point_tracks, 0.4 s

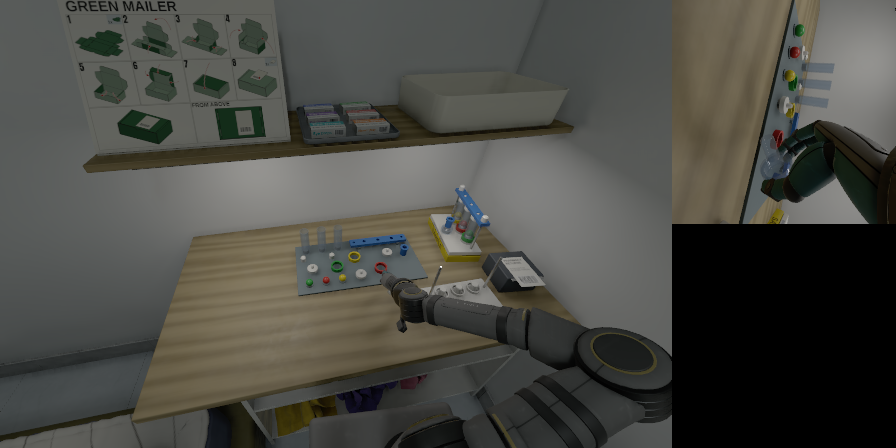R 189 183 796, 51 20 84, -71 -45 54, 34, tips 13 15 104, 18 62 105, 4 62 106. Base. Camera 709, 0 -77 -64
0: (382.7, 282.0, 0.695)
1: (403.9, 287.5, 0.781)
2: (389.1, 277.3, 0.810)
3: (0.013, 0.015, 0.104)
4: (0.018, 0.062, 0.105)
5: (0.004, 0.062, 0.106)
base: (0.000, 0.000, 0.000)

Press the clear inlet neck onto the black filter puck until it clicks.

0: (388.5, 259.4, 0.675)
1: (402.3, 272.7, 0.766)
2: (391.8, 264.5, 0.787)
3: (0.014, 0.031, 0.101)
4: (0.018, 0.051, 0.103)
5: (0.004, 0.056, 0.104)
